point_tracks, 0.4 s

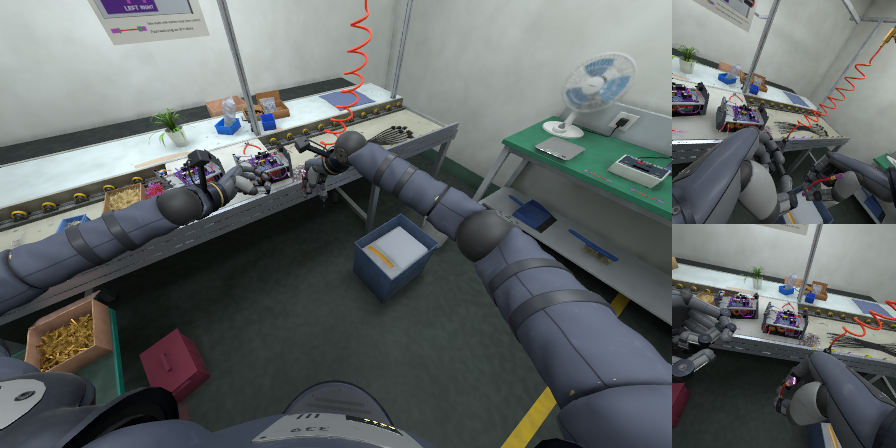R -90 -94 657, -39 73 56, -33 -68 66, 0, tips 14 39 124, 17 55 125, 7 45 63, -10 43 56, -22 42 51. L -174 -111 595, 83 2 56, 39 69 -61, 8, tips 18 -30 107, 18 -63 108, 6 -44 74, -9 -40 66, -21 -39 60. Base. Head 6 49. Camera 744, 0 -66 -75
0: (318.5, 154.2, 0.590)
1: (305.1, 193.1, 0.651)
2: (303.5, 189.1, 0.664)
3: (0.014, 0.039, 0.124)
4: (0.017, 0.055, 0.125)
5: (0.007, 0.045, 0.063)
6: (-0.010, 0.043, 0.056)
7: (-0.022, 0.042, 0.051)
10: (219.2, 174.6, 0.528)
11: (270.8, 184.3, 0.587)
12: (268.5, 178.1, 0.604)
13: (0.018, -0.030, 0.107)
14: (0.018, -0.063, 0.108)
15: (0.006, -0.044, 0.074)
16: (-0.009, -0.040, 0.066)
17: (-0.021, -0.039, 0.060)
base: (0.000, 0.000, 0.000)
head: (0.099, 0.849)

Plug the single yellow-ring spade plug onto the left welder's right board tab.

0: (318.4, 154.2, 0.590)
1: (305.1, 193.1, 0.651)
2: (303.5, 189.1, 0.664)
3: (0.016, 0.049, 0.121)
4: (0.018, 0.046, 0.121)
7: (-0.021, 0.041, 0.052)
10: (219.2, 174.6, 0.528)
11: (270.9, 184.4, 0.586)
12: (268.5, 178.0, 0.604)
16: (-0.009, -0.040, 0.065)
base: (0.004, 0.000, 0.005)
